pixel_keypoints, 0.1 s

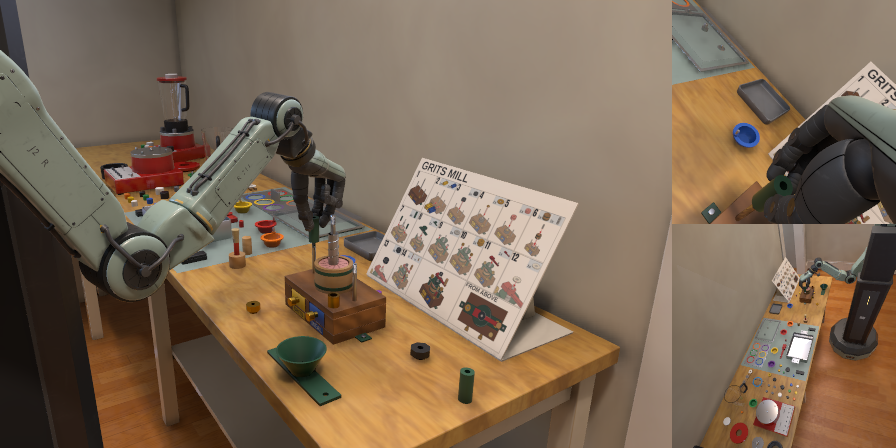R -43 -9 1132, -2 93 37, 61 -28 74, 12, tips 19 40 149, 31 72 151, 8 70 149, -13 52 68. Base. Camera 1327, 0 -94 -33

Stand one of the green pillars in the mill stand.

R478407500475495504481492497t502512496i498489497m500497498r500499500
